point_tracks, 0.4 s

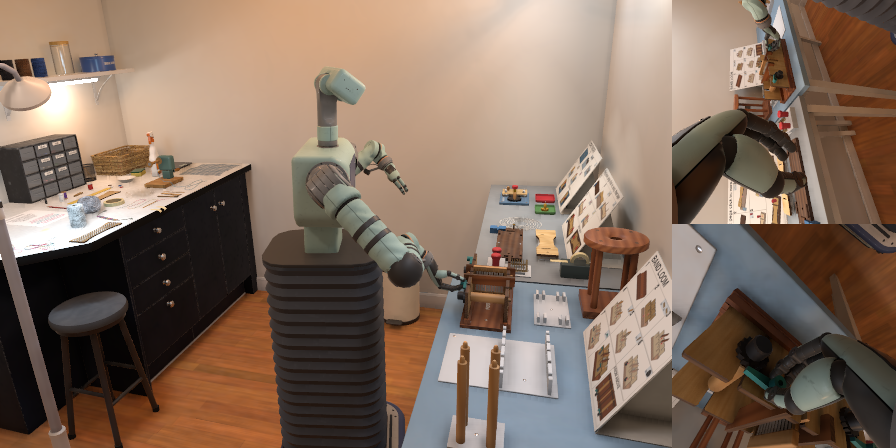R 384 176 1628, 94 9 -32, 8 86 50, 7, tips 15 31 104, 20 51 105, 5 50 105. L 272 -139 2171, 57 73 38, -26 -28 92, 23, tips 13 -22 105, 20 -57 106, 6 -57 105. Base. Camera 818, -6 -94 -33
0: (421.7, 275.8, 1.666)
1: (460.9, 277.1, 1.621)
2: (460.6, 284.3, 1.635)
3: (0.015, 0.031, 0.104)
4: (0.020, 0.051, 0.105)
5: (0.005, 0.050, 0.105)
10: (386.1, 166.3, 2.126)
11: (399.8, 187.8, 2.191)
12: (403.7, 190.1, 2.151)
13: (0.013, -0.022, 0.105)
14: (0.020, -0.057, 0.106)
15: (0.006, -0.057, 0.105)
base: (0.000, 0.000, 0.000)

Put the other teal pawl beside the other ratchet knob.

0: (422.4, 276.0, 1.665)
1: (461.6, 278.3, 1.622)
2: (461.4, 283.6, 1.632)
3: (0.014, 0.032, 0.104)
4: (0.020, 0.049, 0.105)
5: (0.005, 0.049, 0.105)
10: (386.0, 166.3, 2.126)
11: (399.8, 187.8, 2.191)
12: (403.7, 190.1, 2.151)
13: (0.013, -0.021, 0.105)
